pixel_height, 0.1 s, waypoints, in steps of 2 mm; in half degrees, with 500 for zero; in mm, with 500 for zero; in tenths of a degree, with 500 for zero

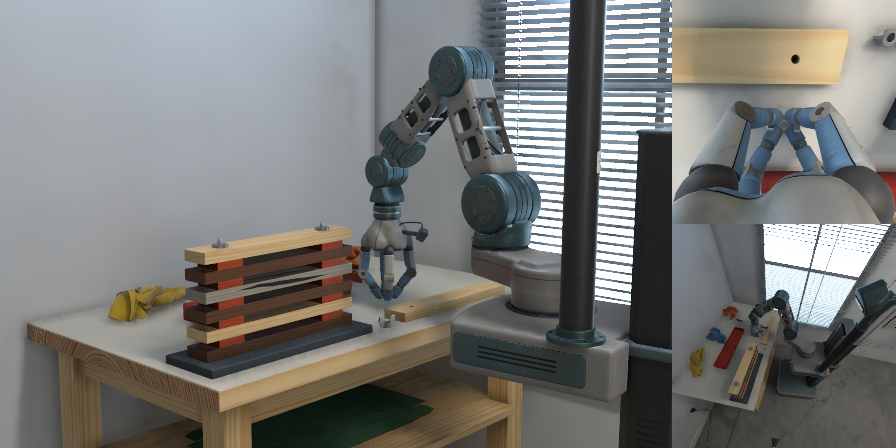R 108 459 1982, 0 100 0, -100 0 -3, 12, tips 0 -16 156, 15 0 157, 0 16 157, -16 0 156. Base. Camera 1337, 0 16 99, 100 0 0

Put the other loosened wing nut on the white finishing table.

R387299429501501500488t500506497i489500495m499489495r509500495 B501500500
